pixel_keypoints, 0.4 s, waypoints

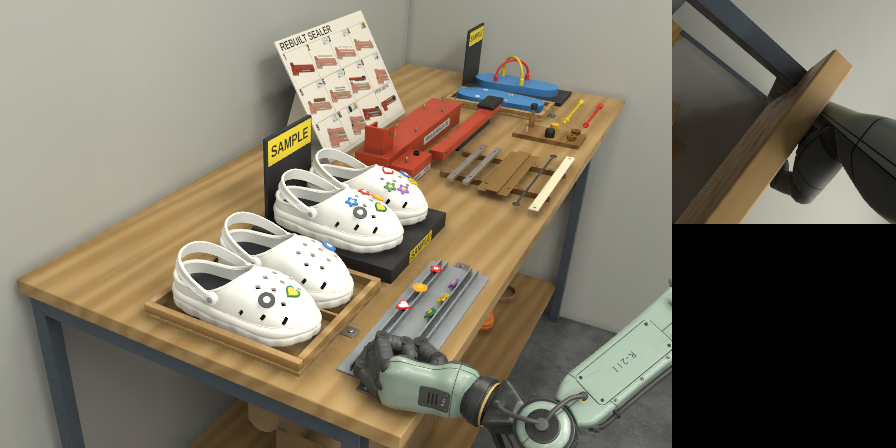R 74 171 1038, -26 -49 83, -96 11 -24, 6, tips 23 36 129, 24 71 131, 8 53 81, -13 50 72. Base. Camera 644, 2 -88 -47

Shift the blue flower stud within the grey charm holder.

R587776472566684475546689474t500497500i499505500m500500502r500500502 B500500500
